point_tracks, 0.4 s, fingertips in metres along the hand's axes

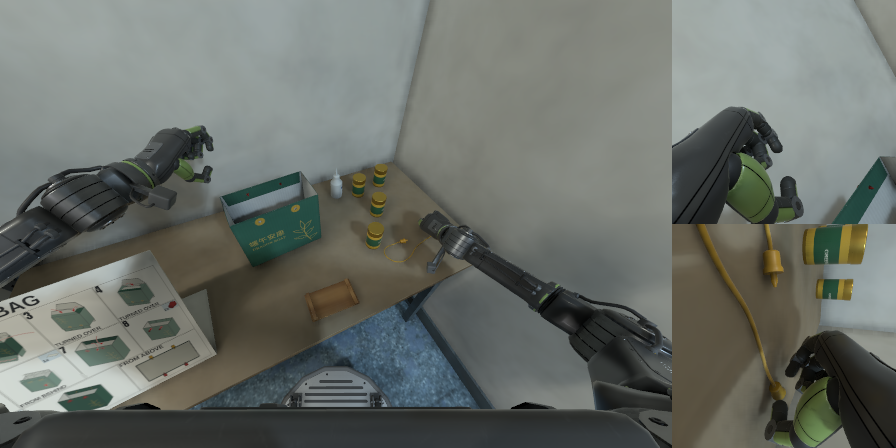R 353 21 791, 56 10 82, -64 -58 50, 16, tips 17 25 107, 17 69 108, 6 44 74, -10 40 66, -22 39 60. L -270 -140 489, 26 -5 96, -11 99 8, 17, tips 17 -25 106, 17 -69 108, 6 -44 74, -10 -40 66, -21 -39 60. Base. Head 0 50. Camera 1412, 0 -64 -77
0: (427.4, 226.2, 0.693)
1: (439.4, 232.1, 0.782)
2: (430.6, 226.0, 0.801)
3 thumb: (0.017, 0.025, 0.107)
4 index: (0.017, 0.069, 0.108)
5 middle: (0.006, 0.044, 0.074)
6 ring: (-0.010, 0.040, 0.066)
7 little: (-0.022, 0.039, 0.060)
10: (154.6, 142.5, 0.374)
11: (211.0, 167.3, 0.491)
12: (212.1, 150.2, 0.488)
13 thumb: (0.017, -0.025, 0.106)
14 index: (0.017, -0.069, 0.108)
15 middle: (0.006, -0.044, 0.074)
16 ring: (-0.010, -0.040, 0.066)
17 little: (-0.021, -0.039, 0.060)
base: (0.000, 0.000, 0.000)
head: (-0.001, 0.871)

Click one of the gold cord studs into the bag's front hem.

0: (427.0, 227.3, 0.696)
1: (439.0, 233.0, 0.786)
2: (430.2, 226.9, 0.804)
4 index: (0.016, 0.069, 0.108)
7 little: (-0.021, 0.039, 0.060)
10: (154.4, 142.5, 0.373)
11: (211.0, 167.3, 0.490)
12: (212.1, 150.1, 0.487)
13 thumb: (0.017, -0.024, 0.106)
14 index: (0.018, -0.069, 0.108)
15 middle: (0.006, -0.044, 0.073)
head: (0.000, 0.871)
